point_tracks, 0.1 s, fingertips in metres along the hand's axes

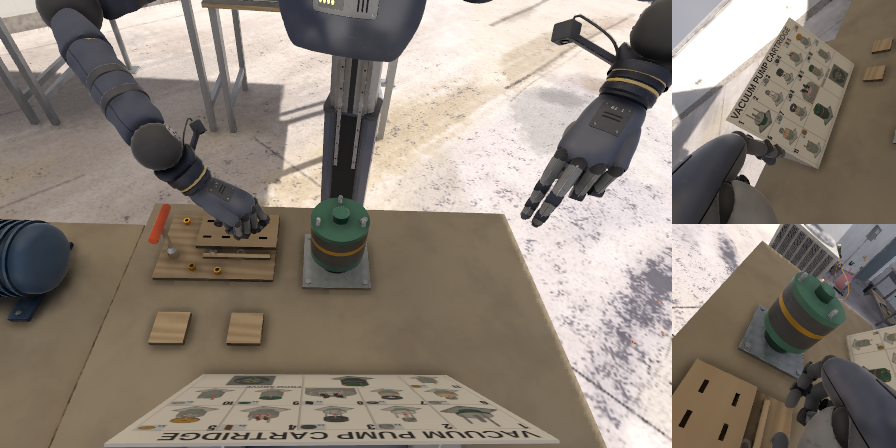R -187 13 725, -6 66 75, 99 16 -6, 15, tips 17 26 106, 17 68 108, 6 44 74, -10 40 66, -22 39 59. L 300 -45 520, -6 66 75, 62 -56 55, 96, tips 15 12 123, 23 -105 125, 7 -106 126, -10 -40 66, -21 -39 60. Base. Camera 1490, 6 -66 -75
0: (231.3, 184.6, 0.635)
1: (232.2, 228.0, 0.726)
2: (249.1, 230.7, 0.724)
3 thumb: (0.017, 0.026, 0.106)
4 index: (0.017, 0.068, 0.108)
5 middle: (0.006, 0.044, 0.074)
6 ring: (-0.010, 0.040, 0.066)
7 little: (-0.022, 0.039, 0.059)
10: (596.6, 116.7, 0.430)
11: (558.2, 171.2, 0.551)
12: (533.0, 213.5, 0.488)
13 thumb: (0.015, 0.012, 0.123)
14 index: (0.023, -0.105, 0.125)
15 middle: (0.007, -0.106, 0.126)
16 ring: (-0.010, -0.040, 0.066)
17 little: (-0.021, -0.039, 0.060)
base: (0.000, 0.000, 0.000)

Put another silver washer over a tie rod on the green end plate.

0: (230.2, 197.6, 0.660)
1: (230.3, 238.6, 0.750)
2: (247.3, 239.8, 0.751)
3 thumb: (0.017, 0.027, 0.106)
4 index: (0.017, 0.067, 0.107)
5 middle: (0.006, 0.044, 0.075)
6 ring: (-0.010, 0.041, 0.065)
7 little: (-0.021, 0.039, 0.060)
10: (597.1, 117.2, 0.430)
11: (558.6, 171.6, 0.551)
12: (533.4, 213.8, 0.488)
14 index: (0.023, -0.106, 0.124)
17 little: (-0.021, -0.039, 0.059)
